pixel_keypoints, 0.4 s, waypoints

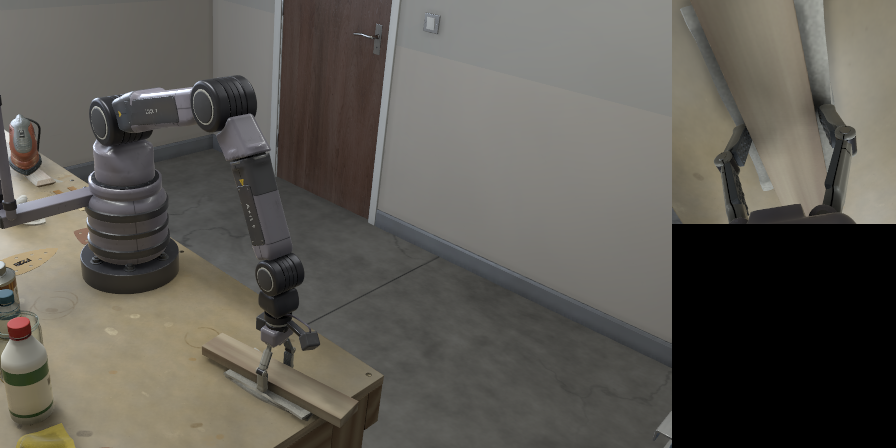R -104 257 1170, -7 89 44, -55 33 -77, 60. Camera 782, 8 -89 -44

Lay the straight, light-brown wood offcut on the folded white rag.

R442634500456701505422742495
